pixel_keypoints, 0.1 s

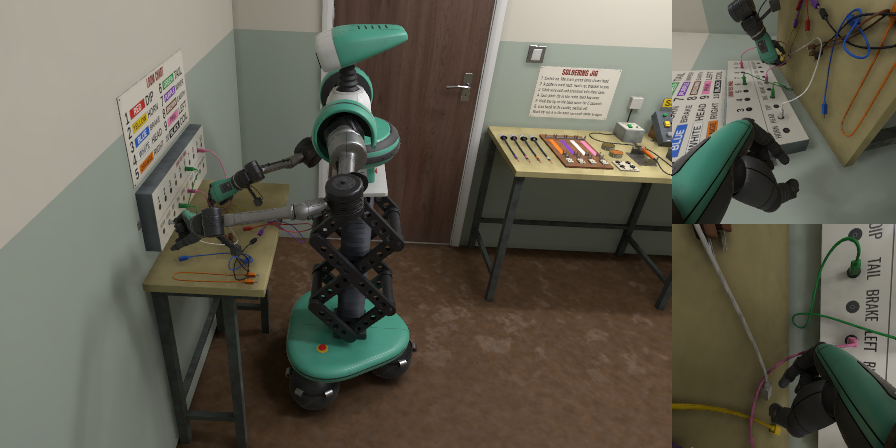R -441 -74 1876, -39 34 86, -83 27 -49, 12, tips 15 28 124, 15 66 126, 6 45 72, -10 40 64, -22 39 58. L -437 53 1395, -78 52 35, -3 53 -85, 10, tips 15 -29 124, 15 -65 125, 6 -43 74, -10 -40 66, -21 -39 60. Base. Camera 1768, 4 -85 -52

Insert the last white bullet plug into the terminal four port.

R387450500384468499378470502t500501500i500500499m500499502r500501502l500500502 L371493500340531503343524498t500500500i500500500m500500500r500500500l500500500 B500500500
